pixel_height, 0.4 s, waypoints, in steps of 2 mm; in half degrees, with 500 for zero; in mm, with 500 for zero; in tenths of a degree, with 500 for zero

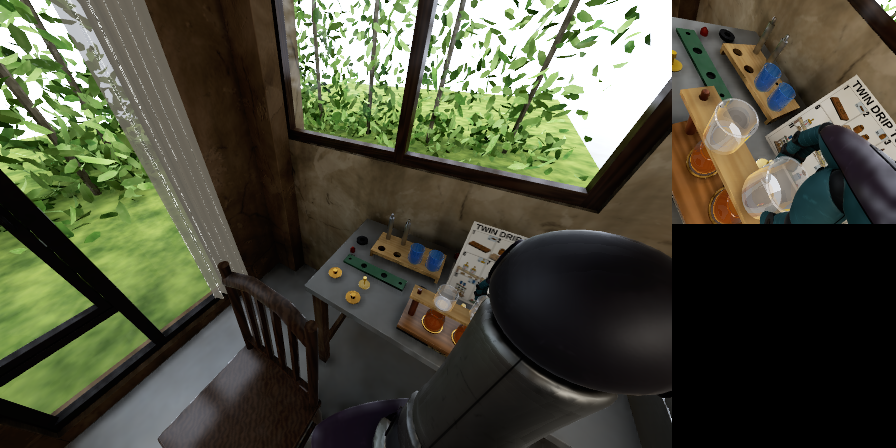R 405 550 336, 0 100 0, 7 0 100, 50, tips 15 13 125, 24 77 126, 6 78 126, -10 43 56, -22 42 51. Base. Camera 1529, 0 62 79, 100 0 0

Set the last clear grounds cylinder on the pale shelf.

R482311478500500500485t501518498i499491499m500490498r500500500l500500500 B500500500
